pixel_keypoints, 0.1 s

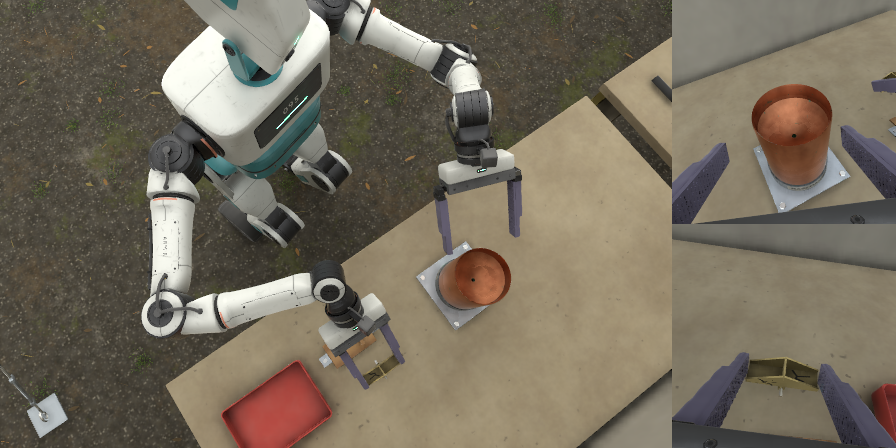R 94 303 955, 42 77 49, -83 54 -13, 80. L 288 28 907, 20 89 42, -97 25 -6, 128. Base. Camera 1927, 0 -24 -97

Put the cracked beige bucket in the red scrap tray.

R499671493540710493502747494 L647398489615499490686471490 B500500500
